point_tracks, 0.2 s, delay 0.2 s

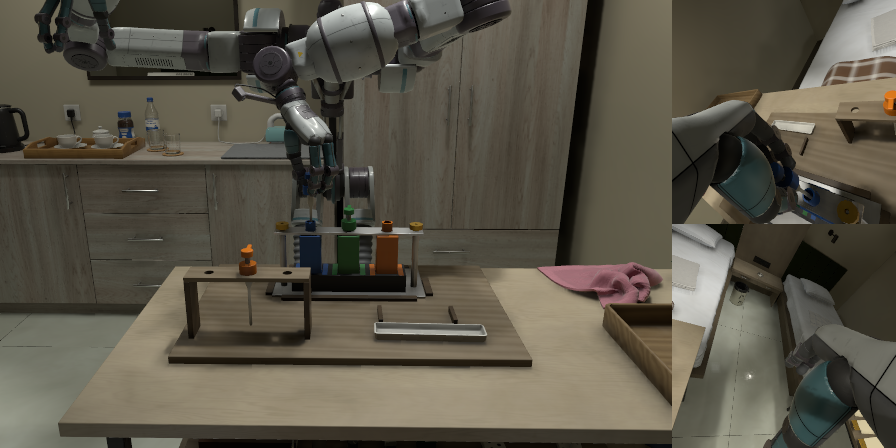R -532 -382 1214, 1 95 31, -44 28 -86, 119, tips 21 -14 152, 30 130 154, 6 130 155. L -52 -81 1178, 4 95 31, -69 -20 69, 20, tips 20 -35 153, 34 -76 154, 8 -76 155. Base. Camera 535, 0 -95 -31
0: (74.4, -19.6, 1.177)
1: (108.1, 41.6, 1.273)
2: (54.6, 42.3, 1.154)
3: (0.021, -0.014, 0.152)
4: (0.030, 0.130, 0.154)
5: (0.006, 0.130, 0.155)
10: (306.3, 124.4, 1.141)
11: (303.0, 181.8, 1.192)
12: (316.0, 184.8, 1.164)
13: (0.020, -0.035, 0.153)
14: (0.034, -0.076, 0.154)
15: (0.008, -0.076, 0.155)
base: (0.000, 0.000, 0.000)

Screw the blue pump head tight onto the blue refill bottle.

0: (74.6, -19.6, 1.177)
1: (108.3, 41.6, 1.274)
2: (54.8, 42.3, 1.155)
10: (307.0, 151.0, 1.159)
11: (306.0, 207.1, 1.204)
12: (314.1, 209.3, 1.187)
13: (0.022, -0.056, 0.147)
14: (0.032, -0.065, 0.151)
15: (0.008, -0.064, 0.150)
